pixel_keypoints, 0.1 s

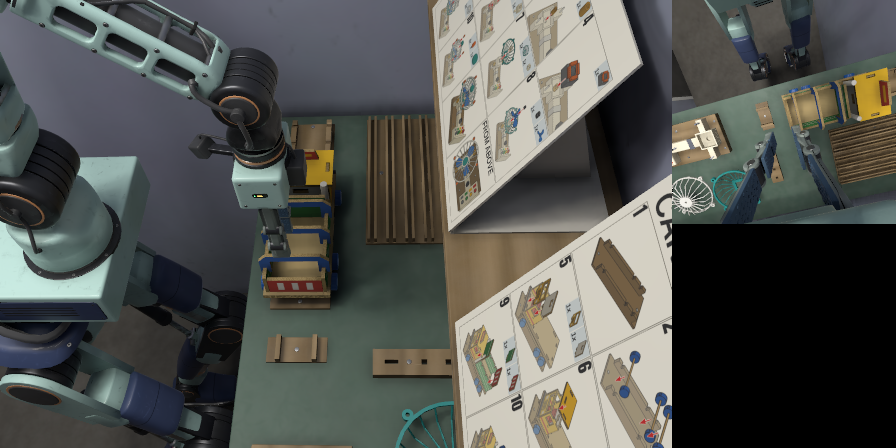R -78 15 962, 7 58 81, 4 -82 57, 30. Base. Camera 1024, -7 -57 -82

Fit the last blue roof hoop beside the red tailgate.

R432434494443536494446493494 B500500500
